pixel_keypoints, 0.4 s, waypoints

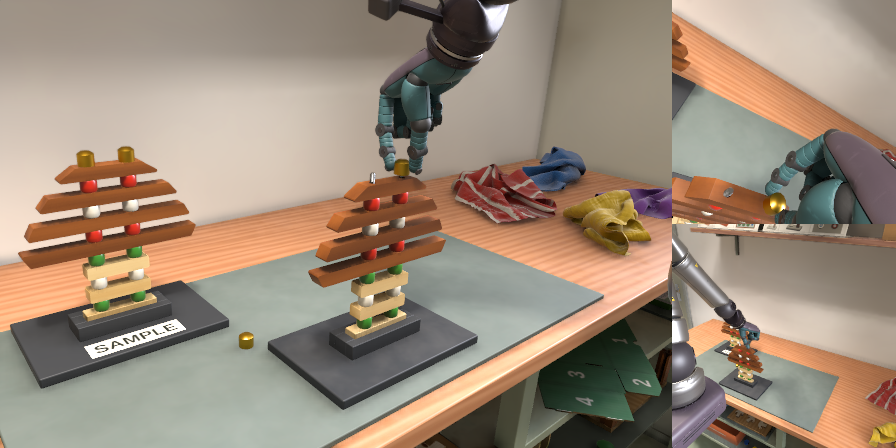R 78 -74 657, -4 94 33, -42 -32 85, 0, tips 5 36 124, 26 55 126, 7 45 70, -10 42 62, -22 41 56. Base. Camera 394, 4 -94 -33

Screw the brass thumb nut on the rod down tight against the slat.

R575245499t510504498i493496497m500500499l500500500 B500500500
